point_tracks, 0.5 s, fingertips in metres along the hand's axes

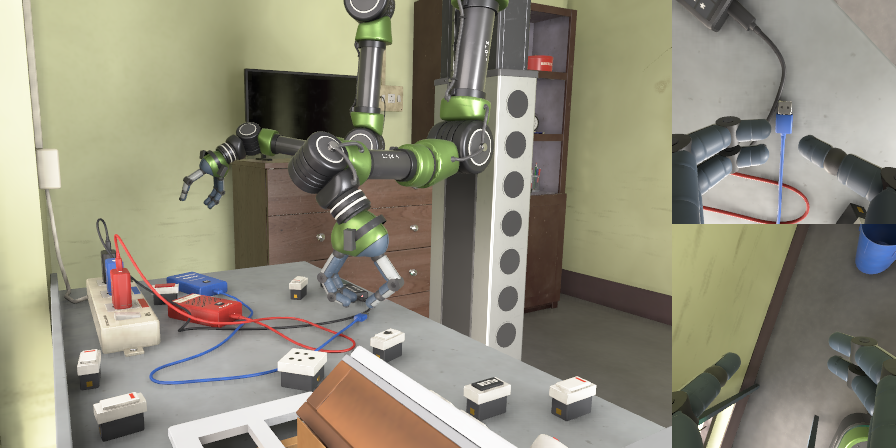R -404 -72 1534, -50 84 19, 56 15 81, 78, tips 0 -48 145, 12 47 147, -12 47 147. L 37 130 835, 1 98 22, 89 9 -45, 22, tips 0 20 129, 12 -18 131, -12 -19 130. Base. Camera 1003, 0 -99 -16
0: (215.1, 162.6, 1.511)
1: (182.7, 195.0, 1.494)
2: (208.8, 201.3, 1.574)
3 thumb: (0.000, -0.048, 0.145)
4 index: (0.012, 0.047, 0.147)
5 middle: (-0.012, 0.047, 0.147)
10: (358.6, 231.5, 0.808)
11: (370.8, 307.4, 0.825)
12: (346.9, 303.1, 0.844)
13 thumb: (0.000, 0.020, 0.129)
14 index: (0.012, -0.018, 0.131)
15 middle: (-0.012, -0.019, 0.130)
base: (0.000, 0.000, 0.000)

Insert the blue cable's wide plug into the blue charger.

0: (215.0, 162.6, 1.510)
1: (182.6, 195.1, 1.494)
2: (208.7, 201.3, 1.573)
5 middle: (-0.012, 0.047, 0.146)
10: (354.7, 246.4, 0.807)
11: (370.1, 320.5, 0.829)
12: (345.7, 316.8, 0.846)
13 thumb: (0.000, 0.020, 0.130)
14 index: (0.012, -0.019, 0.131)
15 middle: (-0.012, -0.019, 0.131)
